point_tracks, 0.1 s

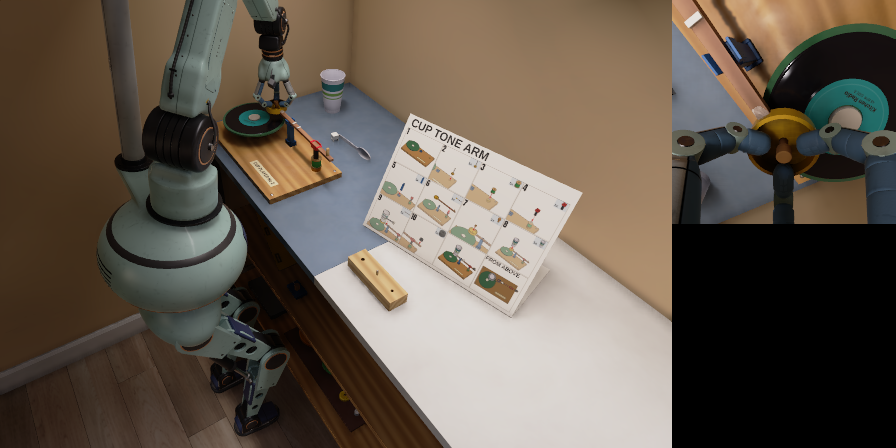R -179 -356 1521, -2 73 68, -88 -33 34, 25, tips 0 -21 132, 17 10 132, -18 10 132. Base. Camera 1716, 3 -73 -69
0: (272.5, 65.9, 1.440)
1: (281.5, 105.7, 1.514)
2: (268.9, 101.9, 1.529)
3: (0.000, -0.021, 0.132)
4: (0.017, 0.010, 0.132)
5: (-0.018, 0.010, 0.132)
base: (0.000, 0.000, 0.000)

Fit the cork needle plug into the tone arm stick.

0: (272.4, 64.6, 1.437)
1: (281.7, 104.6, 1.511)
2: (268.6, 100.7, 1.526)
4: (0.018, 0.011, 0.132)
5: (-0.019, 0.010, 0.132)
